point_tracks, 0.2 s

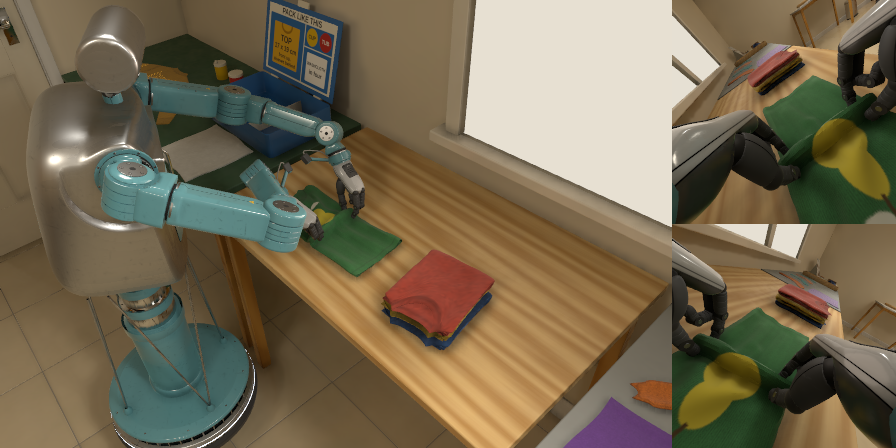R -56 29 1481, 30 59 75, 69 41 -60, 6, tips 15 32 124, 15 62 125, 6 44 67. L 37 -35 1547, -3 84 54, -69 -41 60, 9, tips 15 -30 124, 15 -64 126, 6 -43 72. Base. Camera 989, -7 -77 -64
0: (298.1, 206.2, 1.391)
1: (310.7, 231.7, 1.489)
2: (317.2, 235.8, 1.473)
3: (0.015, 0.032, 0.124)
4: (0.015, 0.062, 0.125)
5: (0.006, 0.044, 0.067)
10: (350.3, 172.0, 1.482)
11: (344.7, 208.2, 1.556)
12: (352.0, 212.4, 1.538)
13: (0.015, -0.030, 0.124)
14: (0.015, -0.064, 0.126)
15: (0.006, -0.043, 0.072)
base: (0.000, 0.000, 0.000)

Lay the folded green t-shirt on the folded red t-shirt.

0: (297.9, 207.5, 1.394)
1: (309.0, 231.8, 1.495)
2: (318.4, 237.9, 1.473)
3: (0.015, 0.024, 0.125)
4: (0.015, 0.069, 0.126)
5: (0.006, 0.044, 0.074)
10: (350.3, 173.4, 1.484)
11: (343.7, 209.0, 1.560)
12: (353.1, 214.3, 1.538)
13: (0.015, -0.024, 0.125)
14: (0.015, -0.070, 0.126)
15: (0.006, -0.043, 0.074)
